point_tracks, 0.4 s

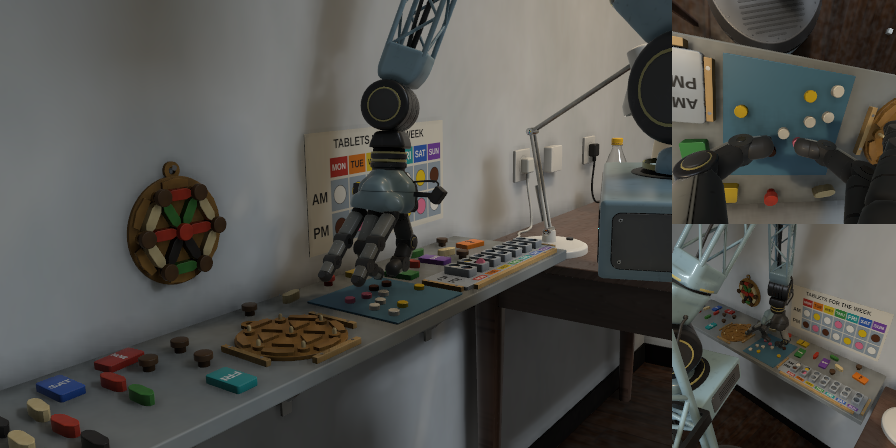R 81 85 1132, -3 100 7, -58 4 -81, 24, tips 0 -25 158, 30 124 157, 0 22 160, -30 125 157. Camera 340, -4 -98 -19
0: (386.3, 202.2, 1.123)
1: (390.7, 273.1, 1.150)
2: (376.7, 275.9, 1.114)
3: (0.000, -0.025, 0.158)
4: (0.030, 0.124, 0.157)
5: (0.000, 0.022, 0.160)
6: (-0.030, 0.125, 0.157)

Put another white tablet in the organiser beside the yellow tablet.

0: (384.6, 204.0, 1.121)
1: (388.6, 275.0, 1.148)
2: (374.3, 277.8, 1.112)
5: (0.000, 0.023, 0.160)
